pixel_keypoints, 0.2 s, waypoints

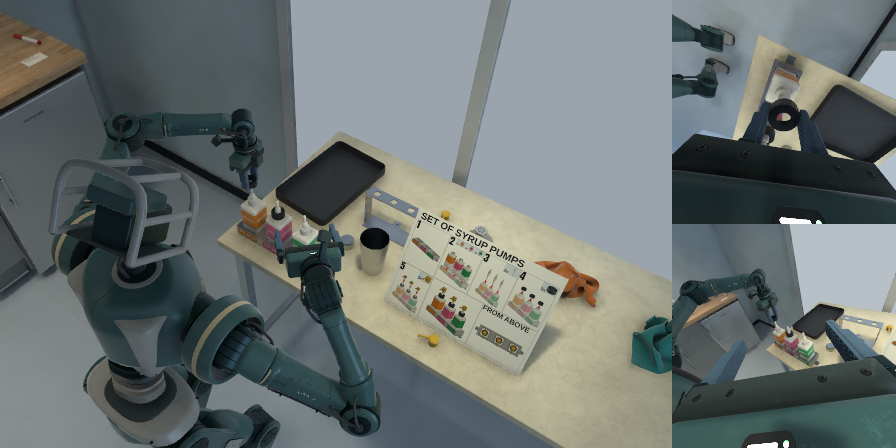R -68 21 1302, -21 -55 81, 98 -12 17, 110. L -253 -129 1735, -2 68 74, 44 -66 61, 39. Base. Camera 1420, 1 -67 -74

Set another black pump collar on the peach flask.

L410388502418427500409443503 B500500500
